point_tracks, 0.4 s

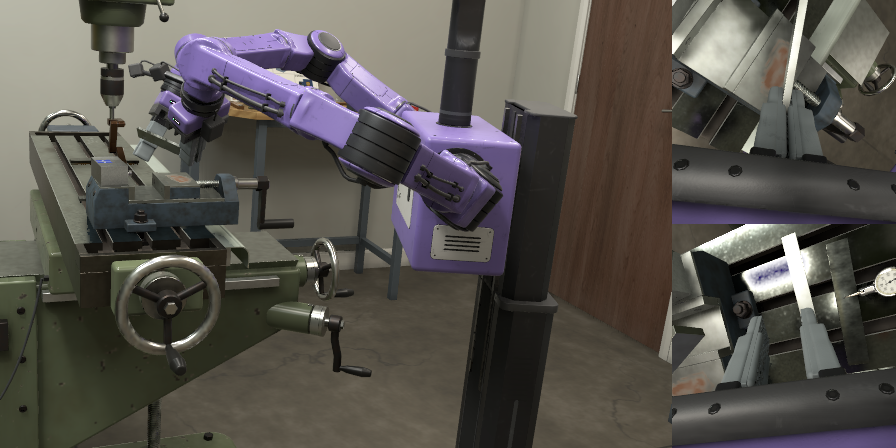R -368 -136 1578, -48 88 -6, -32 -11 94, 31. L -251 -121 1432, -26 61 75, 66 -45 60, 6. Base. Camera 1364, 8 -96 -27
0: (173.1, 97.2, 1.585)
1: (143.6, 152.1, 1.554)
2: (140.8, 151.3, 1.602)
10: (199.6, 103.6, 1.342)
11: (195.5, 150.5, 1.439)
12: (184.0, 156.4, 1.424)
base: (0.000, 0.000, 0.000)

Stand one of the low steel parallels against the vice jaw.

0: (152.3, 106.1, 1.572)
1: (124.8, 164.3, 1.557)
2: (120.2, 158.5, 1.602)
10: (172.3, 101.4, 1.317)
11: (170.5, 157.6, 1.402)
12: (159.2, 159.4, 1.392)
